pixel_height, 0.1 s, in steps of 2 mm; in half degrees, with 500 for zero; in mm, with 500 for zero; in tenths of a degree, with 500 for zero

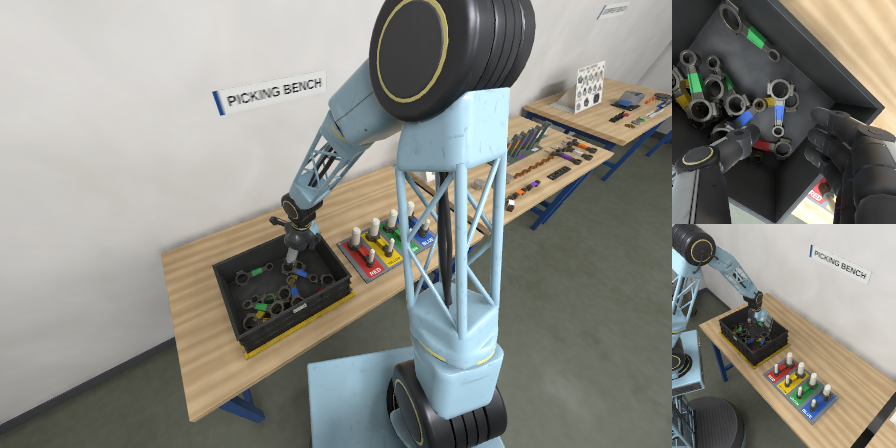R -128 710 522, -15 98 14, 37 -8 93, 64, tips 0 -45 176, 30 43 178, 0 43 178, -30 43 178. Base. Camera 1669, 0 73 68, 100 0 0

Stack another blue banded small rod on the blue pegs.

R299252477500500500499t500502500i500498500m500498500r500498500 B500500500
